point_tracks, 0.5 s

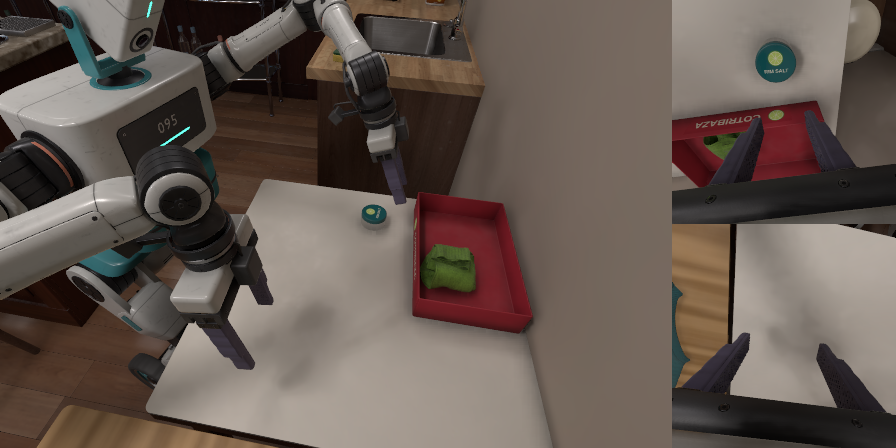R -118 150 510, 13 72 68, 12 -69 71, 90. L 141 -77 776, 33 72 61, 16 -68 71, 56. Base. Camera 595, 4 -71 -70
0: (224.7, 275.1, 0.429)
1: (241.6, 363.9, 0.471)
2: (263.8, 294.7, 0.549)
10: (385.9, 141.0, 0.702)
11: (399.9, 177.7, 0.803)
12: (398.7, 198.9, 0.749)
base: (0.000, 0.000, 0.000)

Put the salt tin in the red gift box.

0: (224.6, 274.9, 0.429)
1: (241.5, 363.8, 0.471)
2: (263.7, 294.6, 0.549)
10: (351.4, 154.0, 0.737)
11: (369.5, 183.3, 0.850)
12: (364.8, 213.7, 0.771)
